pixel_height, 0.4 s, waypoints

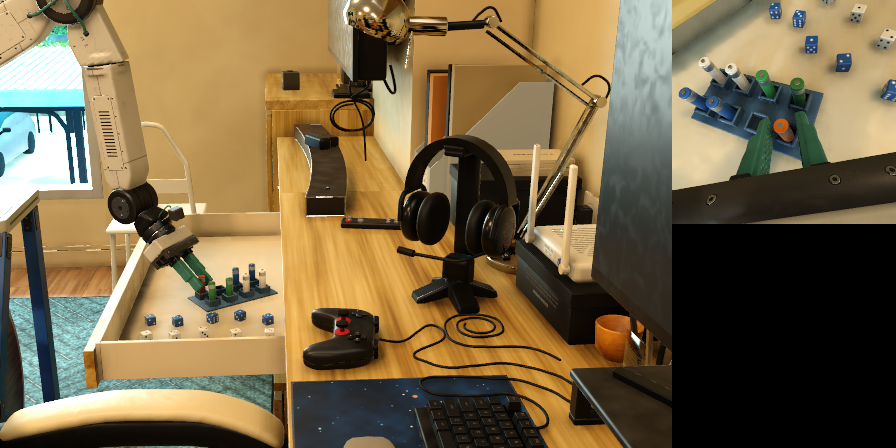R -280 611 1540, 66 69 -29, -40 0 -91, 26. Camera 651, 0 30 95, 100 0 0

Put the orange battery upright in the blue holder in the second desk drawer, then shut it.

R190260080500500500500
